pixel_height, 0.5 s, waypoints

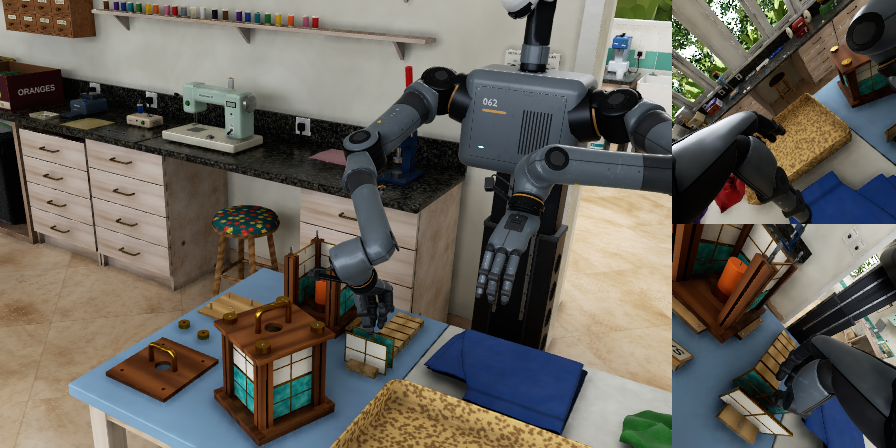R 106 727 1232, 14 99 -8, 46 1 89, 14, tips 16 31 124, 25 62 124, 6 62 125, -13 40 67. L 325 542 1092, 0 100 0, 53 0 85, 96, tips 17 13 122, 29 -106 123, 6 -107 125, -18 -107 121. Base. Camera 824, 1 37 93, 100 -3 0

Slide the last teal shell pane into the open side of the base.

R371331076500500500487t501508500i500493500m500491499r500500500 L496280282 B500500500
